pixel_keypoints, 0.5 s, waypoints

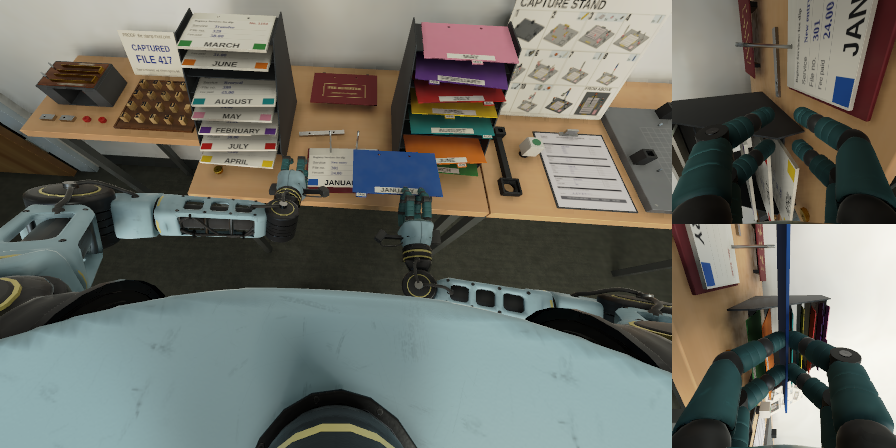R 183 -71 572, 6 -92 39, 0 -39 -92, 0, tips 19 -4 130, 19 8 131, -19 8 131, -19 -4 129. L -103 -152 645, 3 -66 75, -1 75 66, 17, tips 19 16 131, 19 -16 131, -19 -17 131, -19 16 131. Base. Head 4 67. Camera 615, 0 -39 -92

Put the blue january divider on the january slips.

R529486518528424519529413508t500514493i500474484m500473483r500521487 L393415473413401490410377487i500500500m500500500r500500500 B500500500
